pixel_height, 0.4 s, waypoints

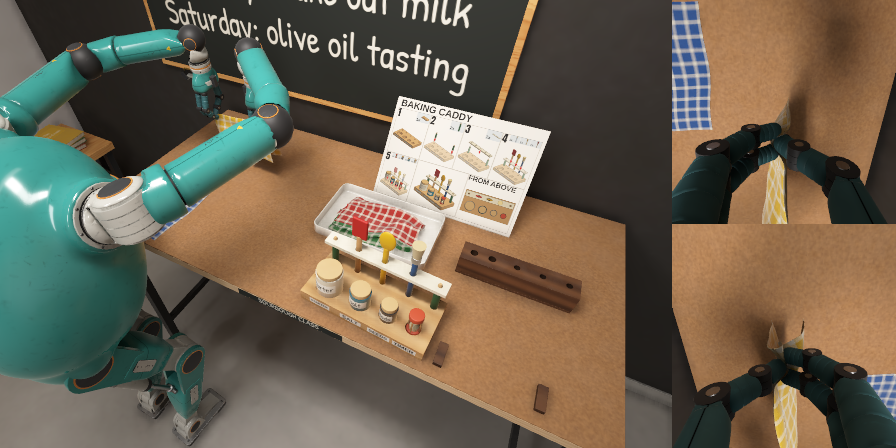R -214 645 1041, 4 100 8, -46 9 -88, 0, tips 0 -6 141, 12 6 144, -12 3 145. L -384 644 1133, 4 100 8, 47 -9 88, 0, tips 0 -1 142, 12 -11 145, -12 -12 145. Base. Camera 828, 0 71 70, 100 0 0

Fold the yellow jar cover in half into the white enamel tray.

R267128184500500500500t500519489i500487493m500482490 L217112185500500500500t500479485i500518491m500519491
